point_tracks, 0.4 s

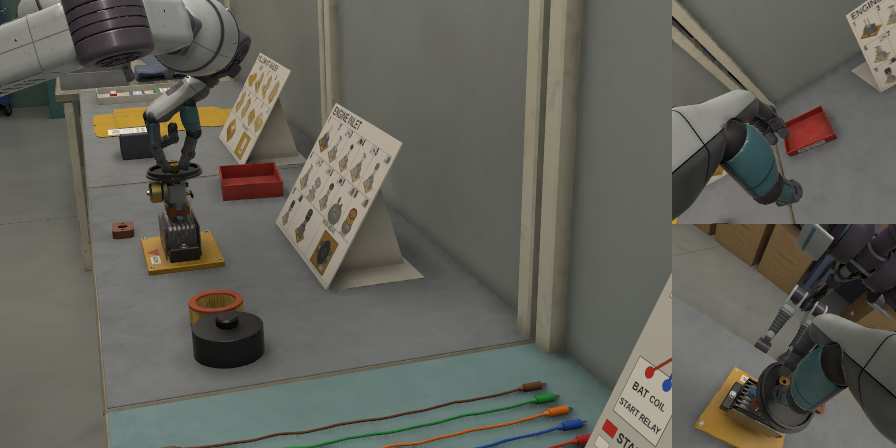R -318 -122 1752, 2 95 32, -95 12 -28, 3, tips 22 42 153, 24 75 155, 9 56 79. L -451 -366 2144, 3 95 32, -95 12 -29, 70, tips 21 -13 153, 34 -103 155, 9 -103 154. Base. Camera 628, -3 -95 -31
0: (168.6, 100.8, 1.713)
1: (179.5, 160.6, 1.755)
2: (167.6, 161.7, 1.748)
3: (0.022, 0.042, 0.153)
4: (0.024, 0.075, 0.155)
5: (0.009, 0.056, 0.079)
10: (143.6, 20.7, 2.106)
11: (129.3, 72.8, 2.131)
12: (167.0, 70.1, 2.157)
13: (0.021, -0.013, 0.153)
14: (0.034, -0.103, 0.155)
15: (0.009, -0.103, 0.154)
base: (0.000, 0.000, 0.000)

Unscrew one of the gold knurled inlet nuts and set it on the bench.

0: (167.7, 100.9, 1.716)
1: (175.6, 160.1, 1.762)
2: (171.2, 162.6, 1.744)
3: (0.022, 0.052, 0.150)
4: (0.026, 0.062, 0.151)
10: (143.5, 20.6, 2.106)
11: (129.2, 72.7, 2.131)
12: (167.1, 69.9, 2.157)
13: (0.022, -0.012, 0.153)
